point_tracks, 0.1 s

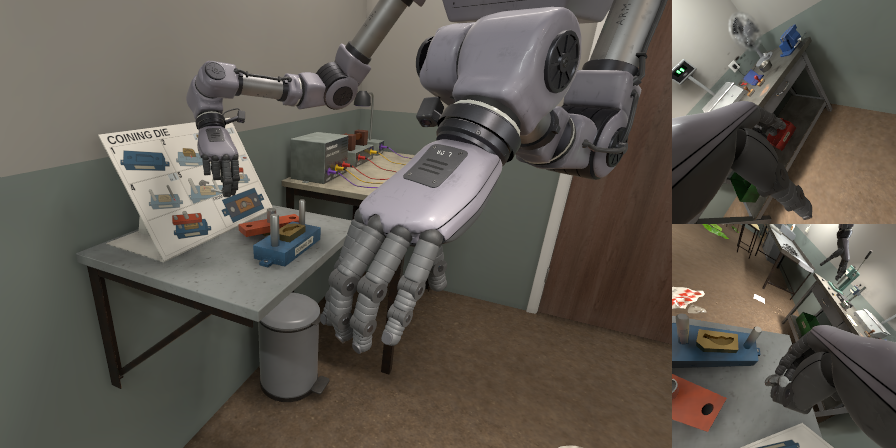R -247 -82 919, -4 93 36, 48 34 -81, 15, tips 16 31 124, 22 60 125, 5 61 125, -12 43 56, -28 40 51. L 49 64 349, -4 93 36, 81 -18 56, 96, tips 15 12 123, 26 -105 124, 5 -106 125, -16 -106 122, -40 -102 103. Base. Camera 417, 4 -93 -36
0: (223.9, 134.4, 0.875)
1: (225.3, 185.2, 0.933)
2: (229.3, 189.3, 0.904)
3: (0.016, 0.031, 0.124)
4: (0.022, 0.060, 0.125)
5: (0.005, 0.061, 0.125)
6: (-0.012, 0.043, 0.056)
7: (-0.028, 0.040, 0.051)
10: (405.9, 160.1, 0.306)
11: (436.1, 278.7, 0.382)
12: (338.1, 316.9, 0.317)
13: (0.015, 0.012, 0.123)
14: (0.026, -0.105, 0.124)
15: (0.005, -0.106, 0.125)
16: (-0.016, -0.106, 0.122)
17: (-0.040, -0.102, 0.103)
base: (0.000, 0.000, 0.000)

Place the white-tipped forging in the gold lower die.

0: (223.8, 134.3, 0.875)
1: (226.0, 186.0, 0.927)
2: (228.3, 188.4, 0.910)
3: (0.016, 0.043, 0.120)
4: (0.022, 0.054, 0.123)
5: (0.005, 0.055, 0.122)
6: (-0.012, 0.042, 0.056)
7: (-0.027, 0.040, 0.051)
10: (405.7, 160.1, 0.306)
11: (436.0, 278.7, 0.382)
12: (337.9, 316.8, 0.317)
base: (-0.003, 0.003, 0.000)
